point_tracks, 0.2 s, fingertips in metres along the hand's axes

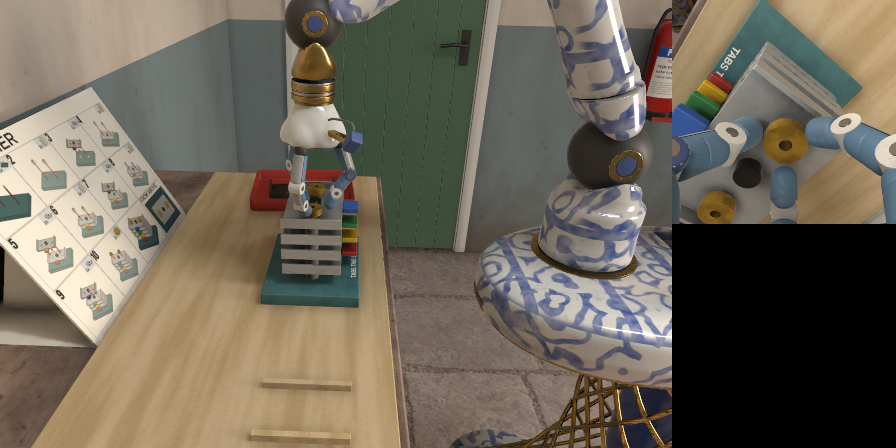R -34 -35 784, -2 89 45, -99 3 -12, 31, tips 0 -24 147, 21 12 146, -20 12 146. Base. Camera 487, 2 -89 -45
0: (312.3, 120.7, 0.729)
1: (329.1, 198.9, 0.787)
2: (294.8, 199.9, 0.781)
3 thumb: (0.000, -0.024, 0.147)
4 index: (0.021, 0.012, 0.146)
5 middle: (-0.020, 0.012, 0.146)
base: (0.000, 0.000, 0.000)

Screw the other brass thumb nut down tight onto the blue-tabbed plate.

0: (312.8, 120.5, 0.729)
1: (326.5, 195.6, 0.797)
2: (297.7, 203.2, 0.770)
4 index: (0.020, 0.011, 0.146)
5 middle: (-0.021, 0.011, 0.146)
